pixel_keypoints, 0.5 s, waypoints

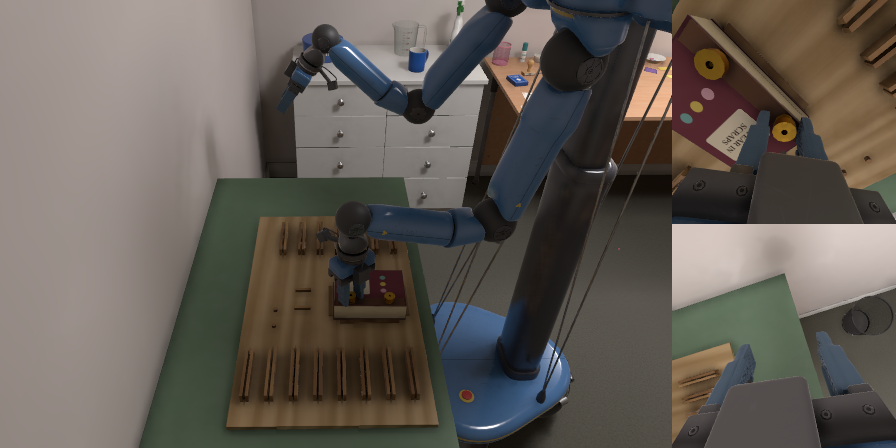R -149 -357 1547, -54 62 57, 12 -61 78, 70. L 35 165 1229, 0 79 62, -81 36 -46, 32. Base. Camera 973, 0 -79 -62

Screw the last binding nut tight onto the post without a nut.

L515547500514610503514600497 B500500500
